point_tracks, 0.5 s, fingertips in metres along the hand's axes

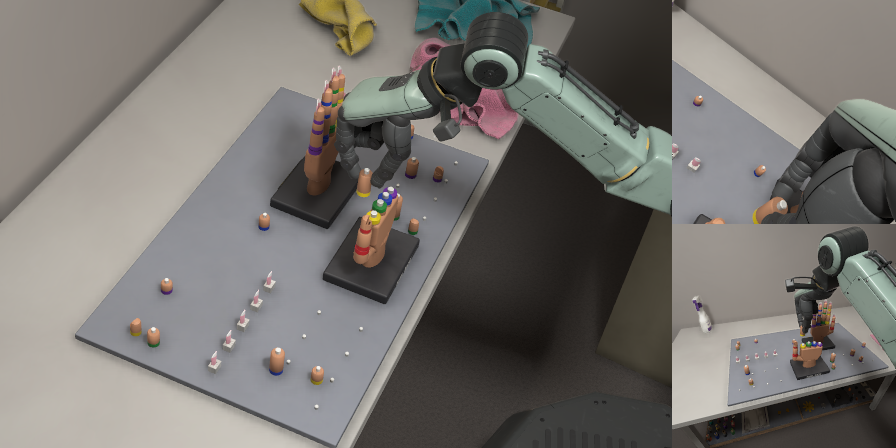R 40 -70 1469, -11 72 69, -90 -37 24, 4, tips 20 39 149, 21 71 150, 8 54 76, -14 52 67. Base. Camera 1154, 10 -72 -69
0: (377.7, 97.3, 1.386)
1: (373.5, 173.1, 1.466)
2: (357.0, 166.6, 1.472)
3 thumb: (0.020, 0.039, 0.149)
4 index: (0.021, 0.071, 0.150)
5 middle: (0.008, 0.054, 0.076)
6 ring: (-0.014, 0.052, 0.067)
base: (0.000, 0.000, 0.000)

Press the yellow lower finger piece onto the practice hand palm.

0: (390.2, 115.3, 1.390)
1: (385.2, 189.6, 1.470)
2: (371.2, 184.5, 1.474)
3 thumb: (0.021, 0.054, 0.145)
4 index: (0.024, 0.057, 0.145)
6 ring: (-0.014, 0.051, 0.068)
